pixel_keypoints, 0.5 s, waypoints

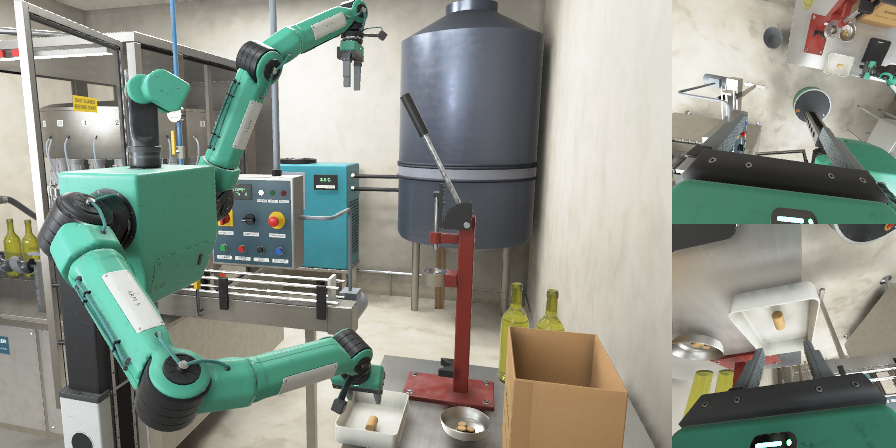R 65 400 1187, 17 68 72, -96 -4 27, 57. L 50 -426 1564, 0 99 17, -28 16 -95, 110. Camera 714, 0 -99 -17

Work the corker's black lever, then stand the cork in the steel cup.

R519738507543775507511769507 L515231500
